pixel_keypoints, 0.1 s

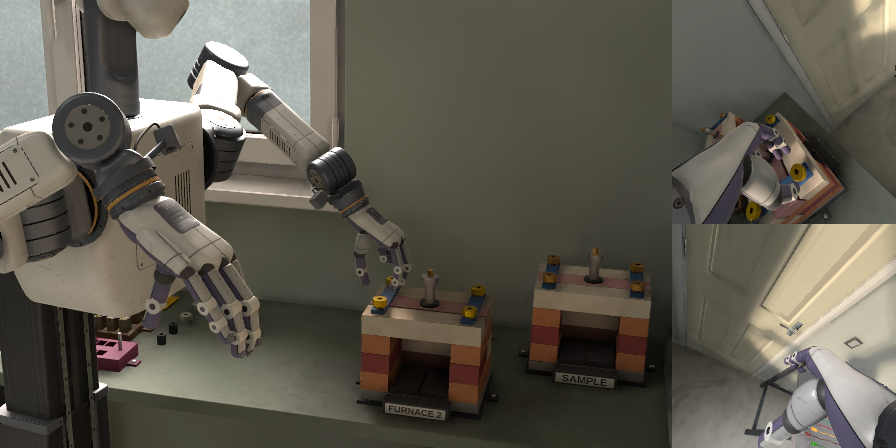R -138 105 1017, -1 95 30, 91 13 -39, 96, tips 15 -12 123, 21 106 124, 4 106 125, -13 107 122, -28 104 102. L 82 105 1858, 0 95 30, -92 -12 37, 40, tips 15 -19 124, 24 -74 125, 6 -74 125, -10 -40 66, -21 -40 59. Base. Camera 896, 0 -95 -30

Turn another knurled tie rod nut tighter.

R359484500t500500500 L544491500527579501559587499t501501500i500500500m499500500r500500500l500501501 B500500500
